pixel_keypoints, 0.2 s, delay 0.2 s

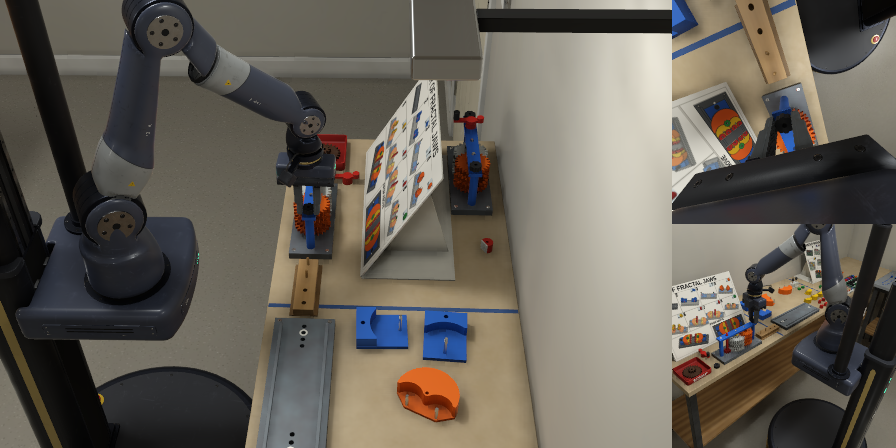R -55 -34 1685, 2 75 66, -100 -5 9, 23. Base. Camera 2022, -2 -75 -67

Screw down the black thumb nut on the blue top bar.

R470403501477480495468466507 B500500500
